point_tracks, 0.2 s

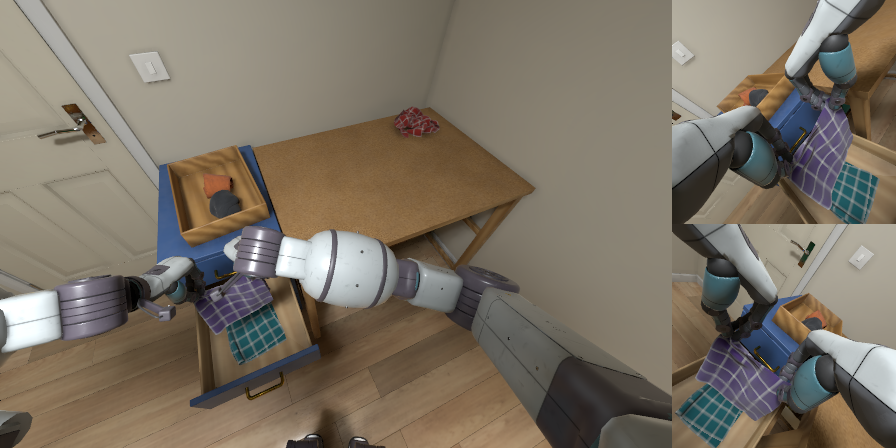R -227 132 677, 1 62 79, -66 -59 47, 0, tips 22 52 151, 29 70 154, 6 66 152. L -362 177 643, -1 63 78, -2 78 -63, 0, tips 22 -53 151, 31 -68 154, 6 -65 152. Base. Head 3 52. Camera 1492, 0 -62 -78
0: (236.7, 247.8, 0.583)
1: (252.6, 274.6, 0.673)
2: (248.9, 269.5, 0.682)
3: (0.022, 0.052, 0.151)
4: (0.029, 0.070, 0.154)
5: (0.006, 0.066, 0.152)
10: (169.5, 269.6, 0.550)
11: (191.8, 295.9, 0.637)
12: (194.7, 288.5, 0.650)
13: (0.022, -0.053, 0.151)
14: (0.031, -0.068, 0.154)
15: (0.006, -0.065, 0.152)
base: (0.000, 0.000, 0.000)
head: (0.049, 0.902)

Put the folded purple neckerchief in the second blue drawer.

0: (239.6, 260.3, 0.598)
1: (254.4, 284.7, 0.688)
2: (250.5, 279.8, 0.697)
3: (0.024, 0.071, 0.143)
4: (0.029, 0.054, 0.148)
5: (0.007, 0.063, 0.151)
10: (173.6, 284.0, 0.561)
11: (195.2, 308.0, 0.648)
12: (197.7, 300.5, 0.661)
13: (0.024, -0.072, 0.143)
14: (0.029, -0.052, 0.147)
15: (0.006, -0.063, 0.151)
head: (0.047, 0.899)
